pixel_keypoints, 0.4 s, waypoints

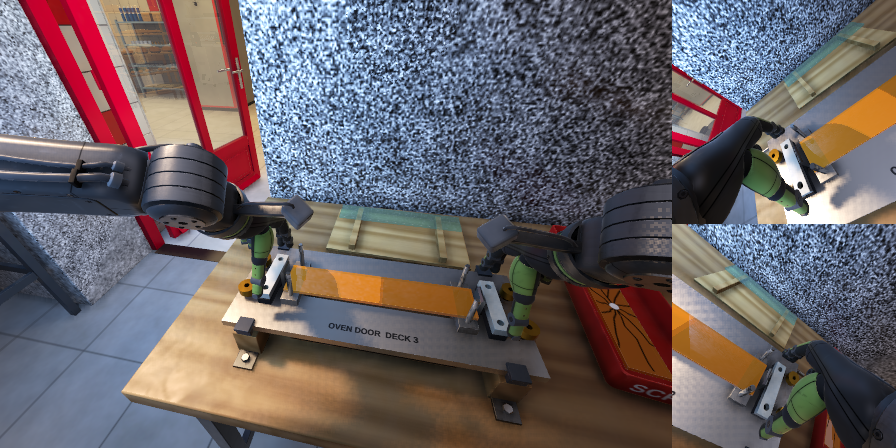R 241 103 398, 0 80 60, 18 -59 79, 96, tips 15 -12 123, 24 106 124, 6 106 125, -10 40 66, -22 39 59. L -106 65 453, 0 81 59, -20 58 -79, 96, tips 15 13 123, 24 -105 124, 6 -107 125, -10 -40 66, -22 -39 59. Base. Camera 429, 0 -80 -59

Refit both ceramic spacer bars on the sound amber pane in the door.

R690528540669670538646575530t500500500i500500500m500500500r500500500l501500499 L426483530422610528448537523t500500500i500500500m500500500r500500500l500500500 B500500500
